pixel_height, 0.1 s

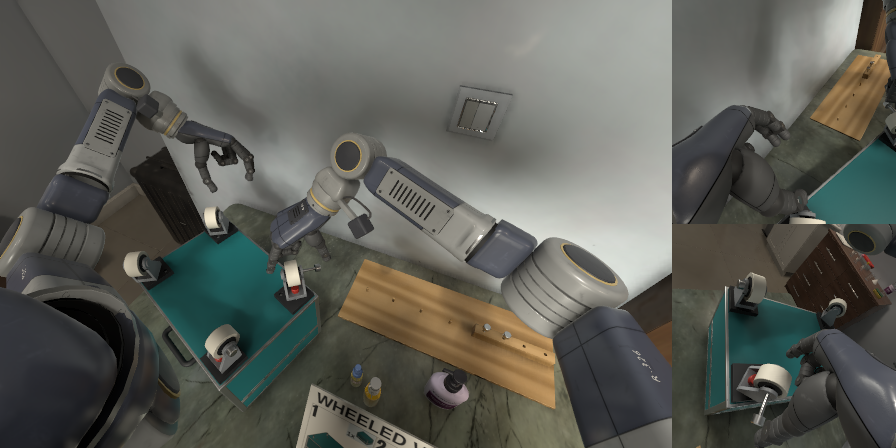R -71 464 327, 0 100 0, -96 0 -27, 65, tips 15 -8 124, 15 101 125, 6 44 74, -10 40 66, -21 39 60. L -228 409 504, 22 91 -37, -86 0 -51, 62, tips 15 -8 124, 24 -85 125, 7 -85 126, -10 -40 66, -21 -39 60. Base. Camera 740, 0 74 68, 100 0 0

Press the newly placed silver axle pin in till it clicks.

R299267257500500500499t500500500i500500500m500500500r500500500l500500500 L230179331t500501500i500500500m500500500r500500500l500500500 B500500500
